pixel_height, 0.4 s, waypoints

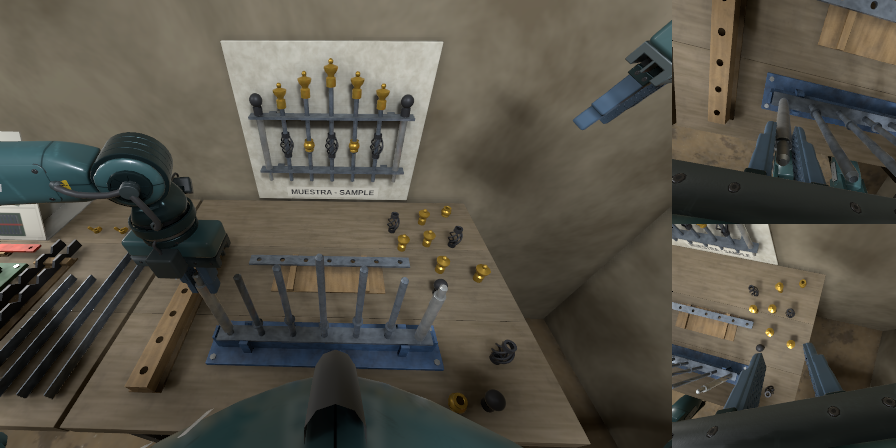R 376 144 379, -18 91 37, 91 0 42, 44. L -209 354 237, 0 100 0, 100 0 -2, 18. Base. Head 0 43. Camera 563, 0 69 73, 100 0 0

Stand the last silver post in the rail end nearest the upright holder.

R598115419 L205286200500500500482 B500500500
